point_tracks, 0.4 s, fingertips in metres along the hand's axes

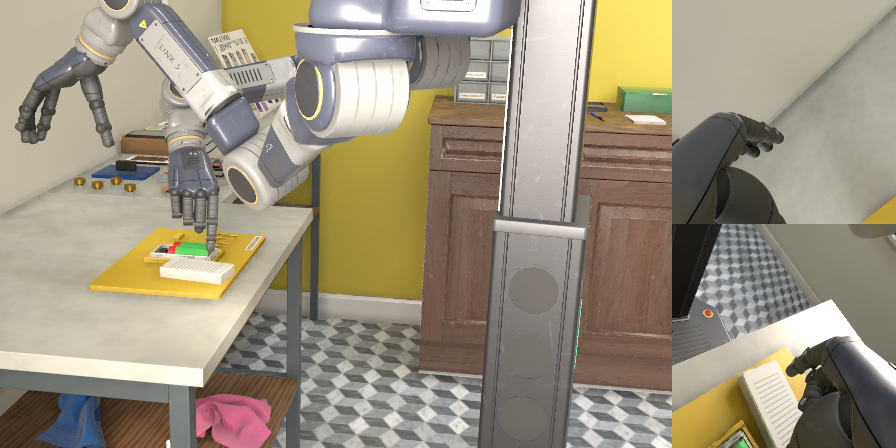R -213 17 1436, -2 96 28, 32 27 -91, 60, tips 15 -4 124, 15 98 126, 7 43 74, -10 40 66, -21 39 59. L -390 -130 1312, -2 96 28, 96 10 -27, 96, tips 15 12 123, 21 -106 124, 4 -106 125, -13 -107 122, -28 -104 102. Base. Camera 489, 2 -96 -28
0: (201.6, 161.0, 1.402)
1: (199.3, 226.7, 1.472)
2: (208.3, 240.7, 1.400)
3 thumb: (0.015, -0.004, 0.124)
4 index: (0.015, 0.098, 0.126)
5 middle: (0.007, 0.043, 0.074)
6 ring: (-0.010, 0.040, 0.066)
7 little: (-0.021, 0.039, 0.059)
10: (66.3, 53.3, 1.279)
11: (106.2, 138.3, 1.296)
12: (37.5, 132.7, 1.328)
13 thumb: (0.015, 0.012, 0.123)
14 index: (0.021, -0.106, 0.124)
15 middle: (0.004, -0.106, 0.125)
16 ring: (-0.013, -0.107, 0.122)
17 little: (-0.028, -0.104, 0.102)
base: (0.000, 0.000, 0.000)

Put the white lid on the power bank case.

0: (208.9, 170.5, 1.373)
1: (219.3, 237.3, 1.443)
2: (200.7, 251.8, 1.369)
3 thumb: (0.015, -0.005, 0.124)
4 index: (0.015, 0.098, 0.125)
10: (66.2, 53.6, 1.279)
11: (106.1, 138.6, 1.296)
12: (37.4, 133.0, 1.328)
